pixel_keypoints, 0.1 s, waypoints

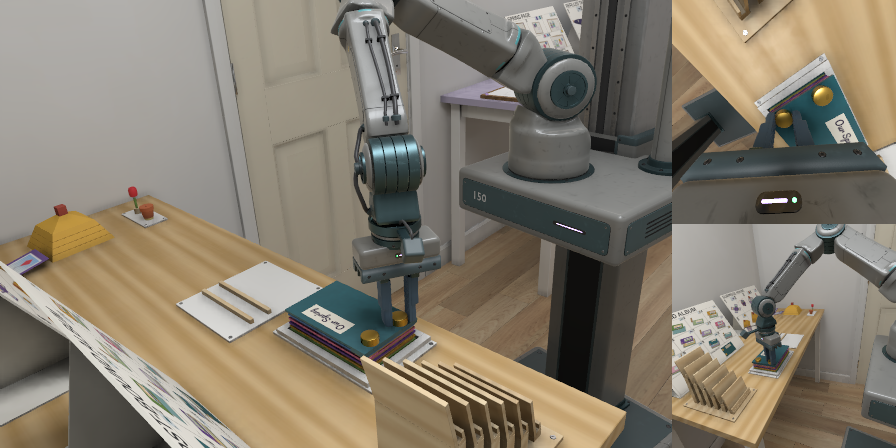R 89 128 800, 8 91 41, -97 17 -19, 24. Base. Camera 515, -9 -91 -41

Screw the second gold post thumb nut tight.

R558521498585625502538640496 B500500499
